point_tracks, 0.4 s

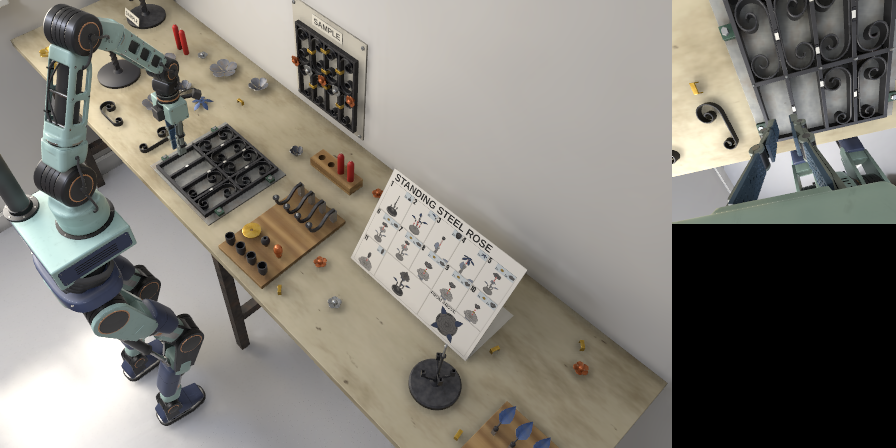R -477 -238 1907, -4 65 76, 68 57 -45, 22. Base. Camera 1468, 0 -60 -80
0: (170.9, 113.3, 1.816)
1: (173.2, 140.7, 1.917)
2: (181.2, 147.9, 1.898)
base: (0.000, 0.000, 0.000)

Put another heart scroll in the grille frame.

0: (149.4, 101.3, 1.879)
1: (154.3, 127.3, 1.983)
2: (161.9, 134.1, 1.965)
